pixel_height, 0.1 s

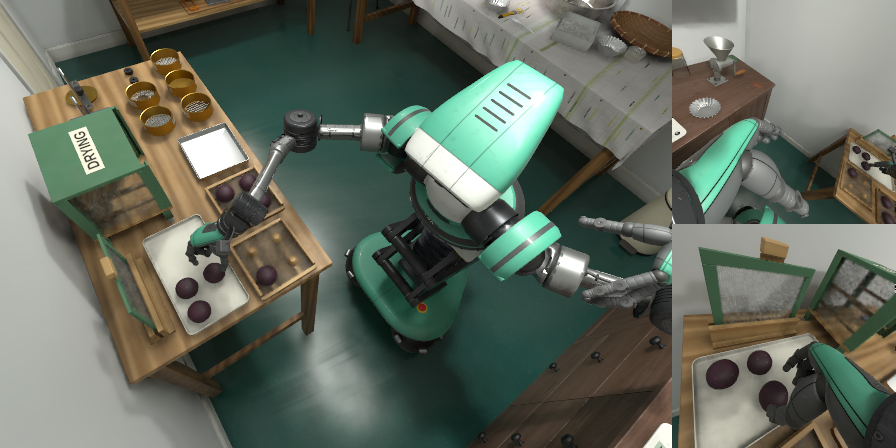R -255 828 353, -6 95 -31, -98 0 19, 37, tips 15 11 124, 15 82 126, 6 44 74, -10 40 66, -22 39 59. L 430 459 226, -73 63 26, 13 -24 96, 96, tips 15 12 123, 21 -106 124, 4 -106 125, -13 -107 122, -28 -104 102. Base. Camera 891, 7 86 50, 100 -8 0

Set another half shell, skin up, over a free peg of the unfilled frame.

R209265055500500500502t500498500i501502500m500500500r500500500l500499499 L589257432 B500500500
